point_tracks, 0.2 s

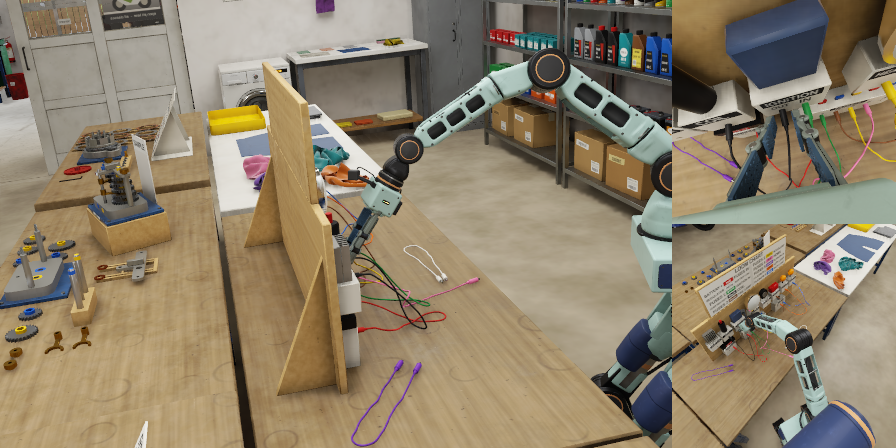R 32 65 1692, -48 86 20, -19 -32 93, 28. Base. Camera 855, -10 -93 -34
0: (373.2, 207.2, 1.669)
1: (350.6, 254.1, 1.670)
2: (346.4, 246.9, 1.715)
base: (0.000, 0.000, 0.000)

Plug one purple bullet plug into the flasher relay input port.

0: (379.2, 201.3, 1.664)
1: (356.4, 248.3, 1.666)
2: (352.3, 241.2, 1.711)
